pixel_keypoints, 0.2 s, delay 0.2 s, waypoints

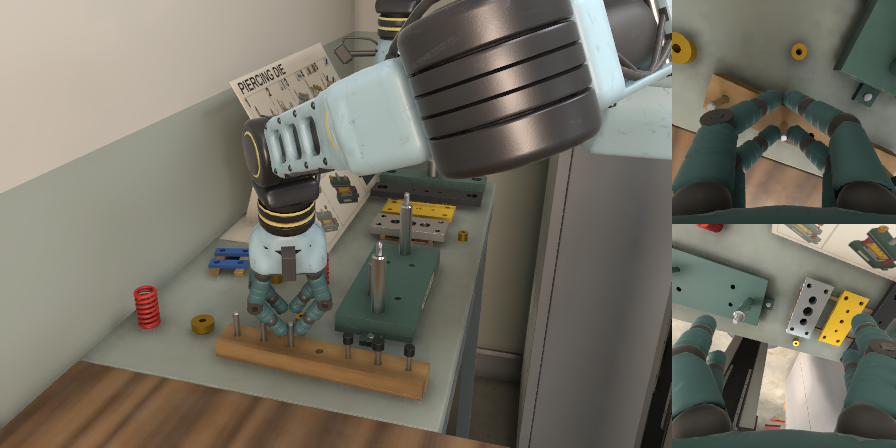R 89 -140 958, 1 92 40, -2 -40 92, 112, tips 19 -66 131, 19 66 131, -19 66 131, -19 -66 131. L -54 105 752, -2 81 58, 100 -4 8, 1, tips 19 7 132, 19 -10 131, -19 -11 132, -19 11 131. Base. Camera 1273, -1 -92 -40

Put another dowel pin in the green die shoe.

R561236500563377500554342500t500500500i500500500r500500500 L451482488460608489446609490t500495498i500506497m500506497r500494497 B500500500
